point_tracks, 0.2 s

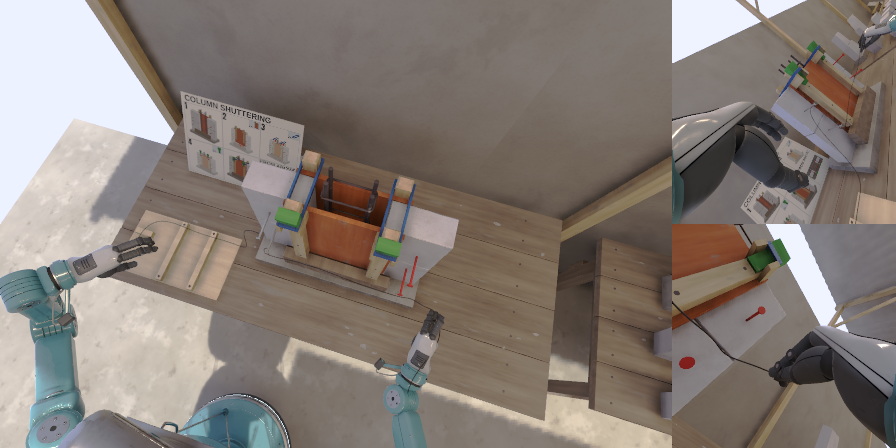R 255 237 930, 50 -63 60, 10 -64 -76, 0, tips 14 48 124, 25 45 124, 3 44 124. L -465 76 860, 40 -7 91, -76 54 37, 66, tips 15 -6 125, 21 -87 126, 4 -87 126. Base. Camera 1203, 2 -36 -93
0: (416.8, 354.4, 0.858)
1: (432.4, 316.7, 0.937)
2: (434.8, 313.2, 0.922)
3: (0.014, 0.048, 0.124)
4: (0.025, 0.045, 0.124)
5: (0.003, 0.044, 0.124)
10: (88.8, 263.9, 0.750)
11: (130.4, 263.9, 0.876)
12: (150.4, 245.7, 0.844)
13: (0.015, -0.006, 0.125)
14: (0.021, -0.087, 0.126)
15: (0.004, -0.087, 0.126)
base: (0.000, 0.000, 0.000)

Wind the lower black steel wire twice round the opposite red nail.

0: (424.6, 345.6, 0.868)
1: (437.0, 307.1, 0.947)
2: (439.0, 303.5, 0.932)
3: (0.017, 0.069, 0.116)
4: (0.019, 0.036, 0.119)
5: (0.005, 0.040, 0.122)
10: (89.1, 264.0, 0.750)
11: (130.6, 264.0, 0.875)
12: (150.7, 245.8, 0.843)
13: (0.015, -0.005, 0.125)
15: (0.005, -0.087, 0.126)
